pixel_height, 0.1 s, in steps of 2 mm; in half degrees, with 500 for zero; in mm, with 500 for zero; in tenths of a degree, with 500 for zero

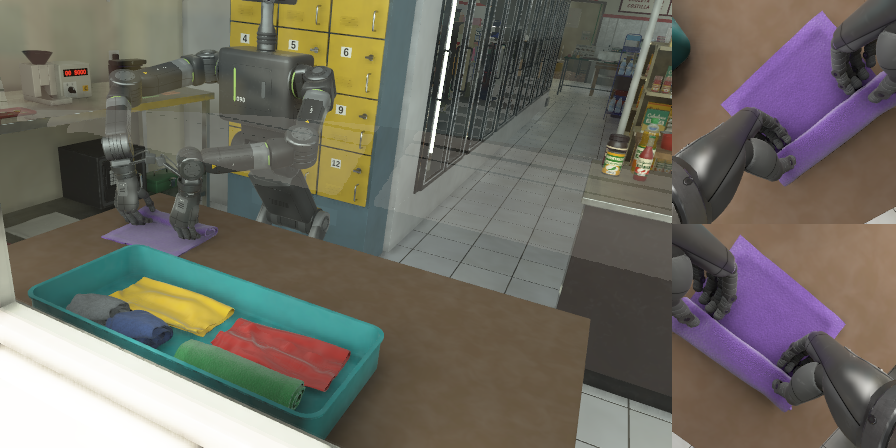R -498 626 1488, 35 72 60, -16 68 -72, 20, tips 15 30 124, 21 65 126, 4 65 125, -13 65 122, -29 66 110. L -360 626 1429, 19 71 67, 41 -68 60, 19, tips 15 -30 124, 22 -65 126, 3 -64 126, -13 -65 122, -29 -68 110. Base. Camera 1463, 3 38 92, 100 -9 0

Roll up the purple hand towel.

R148212420495500502514t500493500i500506499m500507501r501506500l501506499 L190223420495500502515t499507500i499494499m501493499r501495500l501495499
